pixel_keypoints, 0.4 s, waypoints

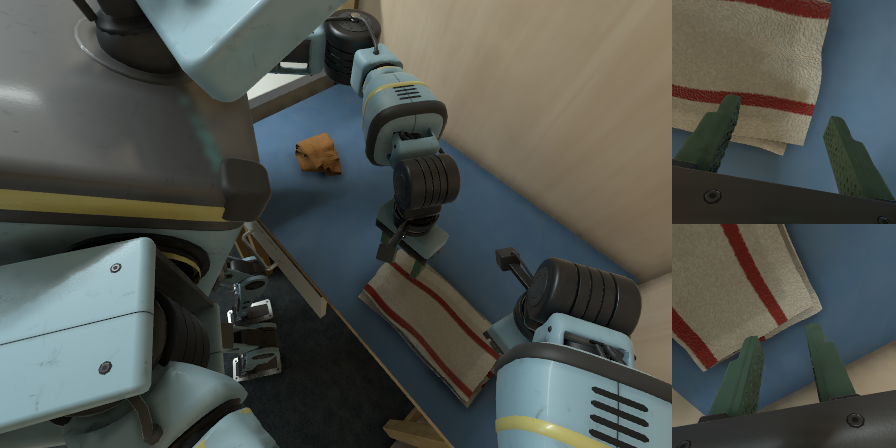R 274 182 479, 15 51 85, 88 -47 12, 33. L 124 67 580, 1 60 80, -65 -60 46, 65. Base. Camera 1426, 6 -52 -85

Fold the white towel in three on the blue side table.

R702642500657682500684656500 L565517571540547557571587563 B500500500
